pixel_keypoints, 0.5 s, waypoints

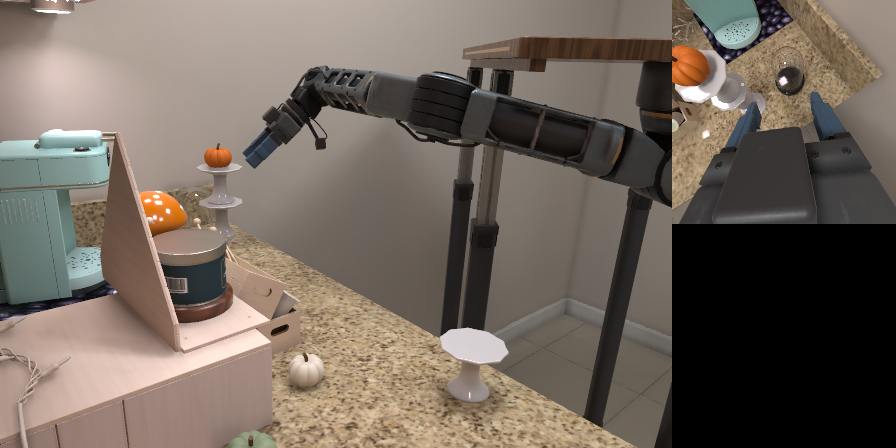R -188 -150 1137, -71 70 4, -24 -30 92, 72. Camera 420, 2 -95 -31

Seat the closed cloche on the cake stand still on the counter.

R448409531403458523406440540
